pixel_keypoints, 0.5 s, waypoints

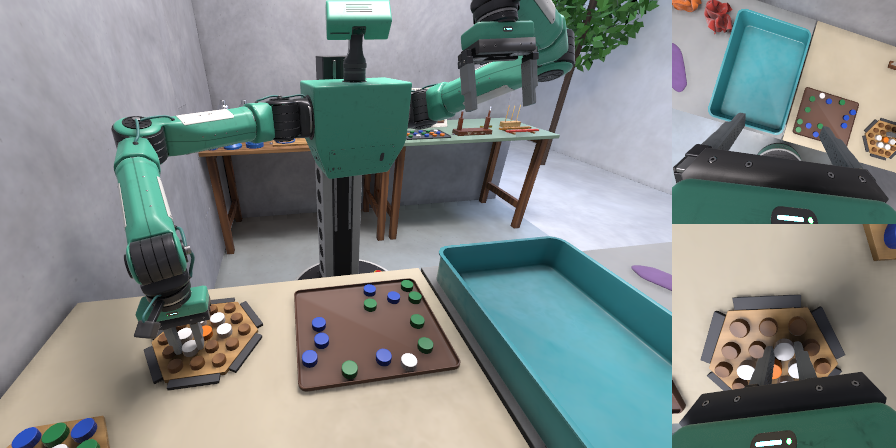R -289 236 606, 1 87 50, -96 15 -24, 29. L 289 -216 540, 14 98 14, -96 16 -22, 110. Base. Camera 1313, -1 -87 -50

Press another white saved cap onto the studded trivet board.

R336608496358674491348677503 L658206499 B500500500
